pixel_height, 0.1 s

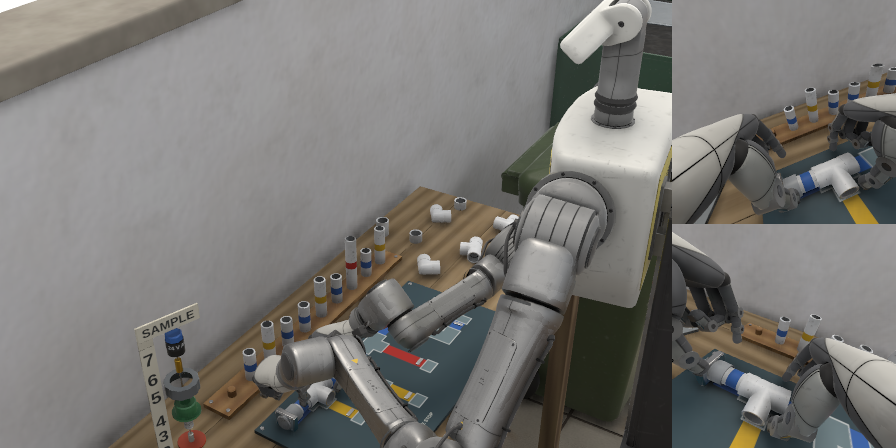R -73 1206 1347, -19 94 -28, -83 0 56, 36, tips 13 14 134, 16 85 135, 7 47 73, -11 44 66. L -133 1166 1263, 17 95 27, 84 0 -55, 31, tips 13 -18 134, 16 -84 136, 7 -47 81, -11 -43 71. Base. Camera 1245, -2 52 85, 100 4 0

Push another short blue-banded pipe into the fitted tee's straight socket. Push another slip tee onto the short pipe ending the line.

R322367063501502499502t500499500i500502500m500499507r500500505 L289392079500500500501t500500500i500500500m500501500r500500500 B500500500
